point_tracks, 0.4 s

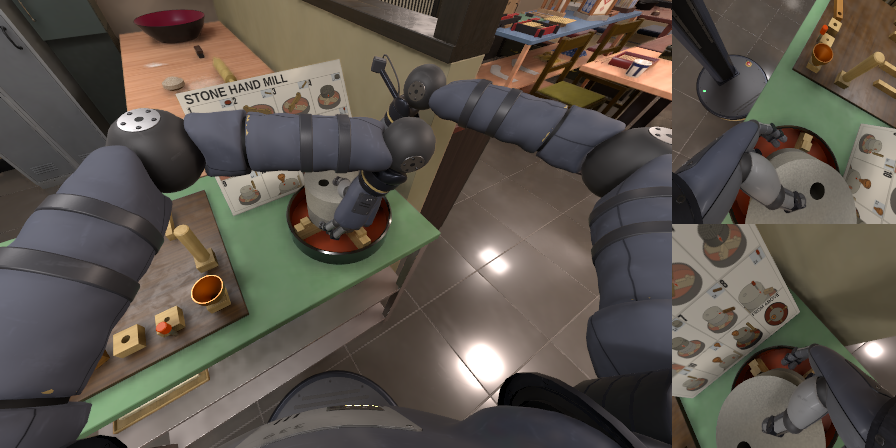R 39 -151 601, -72 63 30, 27 -14 95, 83, tips 15 -1 124, 24 96 126, 8 97 125, -10 41 63, -21 39 56. L -9 -42 519, -35 -16 92, 24 -97 -8, 79, tips 15 1 124, 24 -94 126, 6 -94 126, -10 -41 63, -22 -40 57. Base. Head -7 52. Camera 531, 0 -62 -78
0: (389.2, 125.5, 0.566)
1: (346.1, 159.4, 0.552)
2: (355.0, 163.7, 0.650)
3: (0.015, -0.001, 0.124)
4: (0.024, 0.096, 0.126)
5: (0.008, 0.097, 0.125)
6: (-0.010, 0.041, 0.063)
7: (-0.021, 0.039, 0.056)
10: (355.0, 209.9, 0.409)
11: (336.4, 180.4, 0.515)
12: (325.4, 226.0, 0.523)
13: (0.015, 0.001, 0.124)
14: (0.024, -0.094, 0.126)
15: (0.006, -0.094, 0.126)
16: (-0.010, -0.041, 0.063)
17: (-0.022, -0.040, 0.057)
base: (0.000, 0.000, 0.000)
head: (-0.120, 0.902)

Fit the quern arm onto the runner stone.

0: (389.1, 124.9, 0.563)
1: (345.9, 160.1, 0.554)
2: (355.3, 162.7, 0.652)
3: (0.015, -0.002, 0.125)
4: (0.024, 0.096, 0.125)
5: (0.007, 0.096, 0.126)
6: (-0.010, 0.040, 0.066)
7: (-0.021, 0.039, 0.059)
10: (355.4, 207.5, 0.408)
11: (336.5, 180.2, 0.516)
12: (324.8, 226.4, 0.521)
14: (0.024, -0.095, 0.125)
15: (0.006, -0.095, 0.125)
16: (-0.010, -0.040, 0.065)
17: (-0.021, -0.040, 0.059)
